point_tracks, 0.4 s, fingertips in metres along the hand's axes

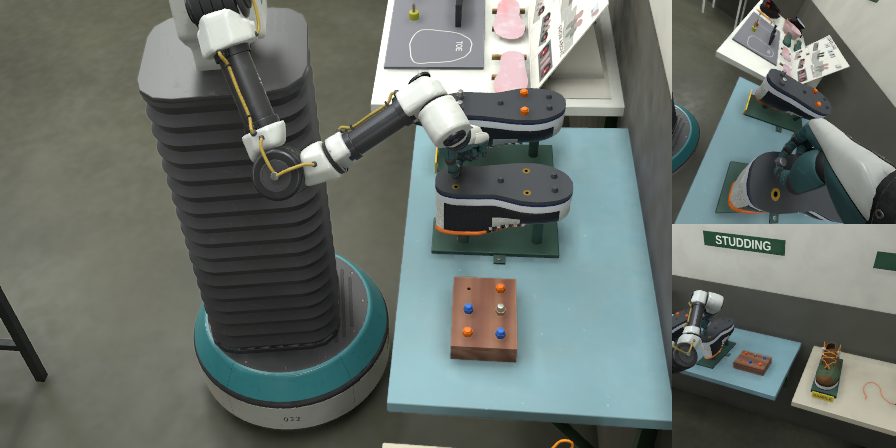R 241 -112 1735, 8 71 70, 46 -65 61, 3, tips 14 34 124, 16 60 125, 7 44 71, -10 40 63, -21 39 57. Base. Camera 1338, -8 -71 -70
0: (457.4, 119.2, 1.651)
1: (453.9, 170.5, 1.728)
2: (458.2, 163.4, 1.742)
3 thumb: (0.014, 0.034, 0.124)
4 index: (0.016, 0.060, 0.125)
5 middle: (0.007, 0.044, 0.071)
6 ring: (-0.010, 0.040, 0.063)
7 little: (-0.021, 0.039, 0.057)
base: (0.000, 0.000, 0.000)

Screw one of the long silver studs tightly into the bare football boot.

0: (456.8, 119.5, 1.650)
1: (451.0, 168.4, 1.733)
2: (460.4, 166.0, 1.736)
3 thumb: (0.016, 0.050, 0.119)
4 index: (0.018, 0.046, 0.119)
5 middle: (0.007, 0.044, 0.066)
6 ring: (-0.010, 0.040, 0.058)
7 little: (-0.021, 0.040, 0.053)
